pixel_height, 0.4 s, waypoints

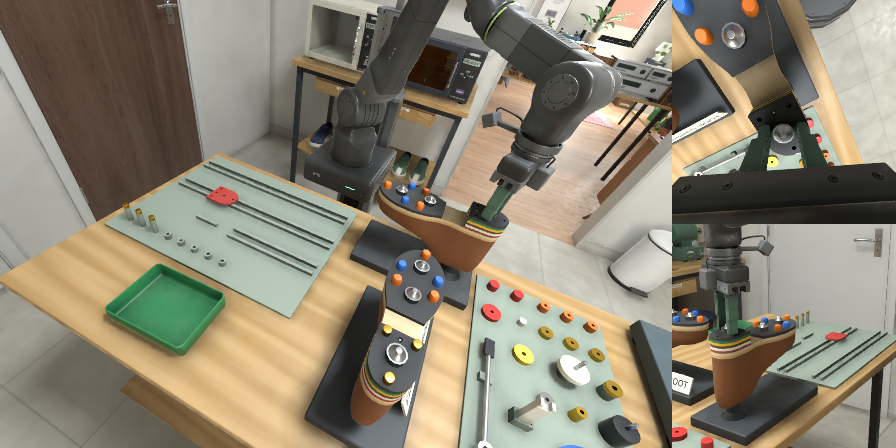R 359 320 454, 0 100 0, 73 0 68, 31. Base. Camera 541, 10 66 74, 99 -15 0

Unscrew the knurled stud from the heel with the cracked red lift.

R492208221500493500469 B500500500
